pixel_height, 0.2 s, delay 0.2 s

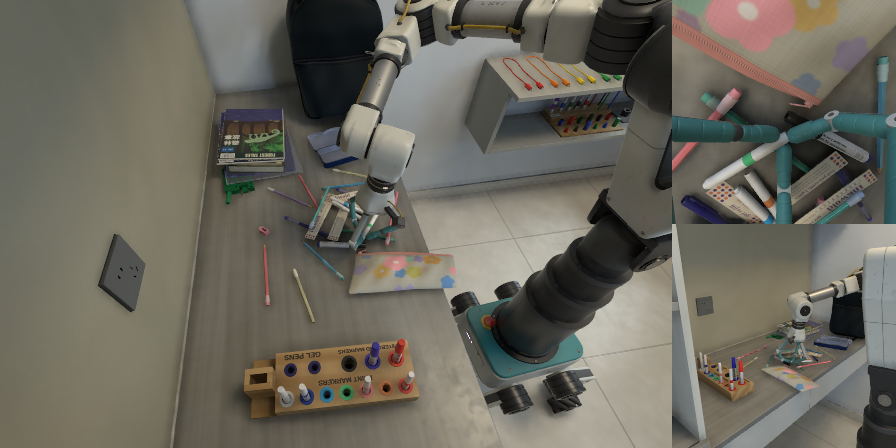R 42 705 487, -17 98 -4, -99 -17 2, 9, tips 0 -12 167, 9 6 167, -10 6 167. Base. Camera 697, -2 79 61, 100 3 0

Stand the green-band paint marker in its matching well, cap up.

R360239004500500500491t500503499i499499499m502498498 B500500500
